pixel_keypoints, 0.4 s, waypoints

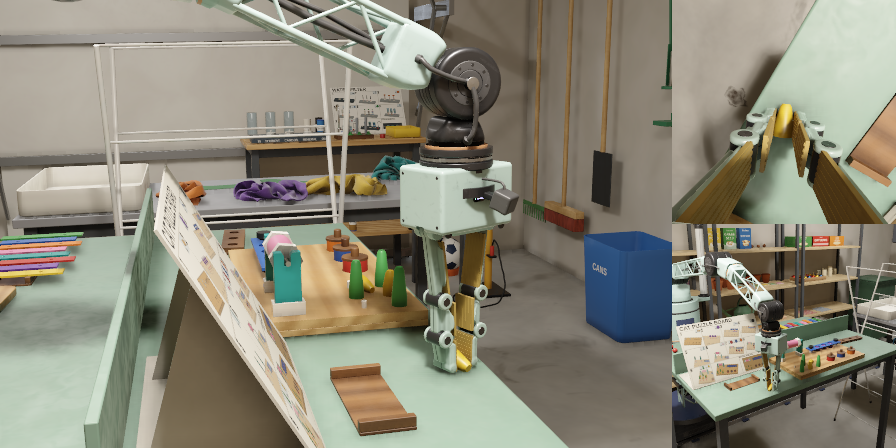R 154 161 1027, 3 98 20, -82 14 -55, 22. Base. Camera 396, -2 -98 -20

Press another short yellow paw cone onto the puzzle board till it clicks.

R594541490601674483587679498 B500501500
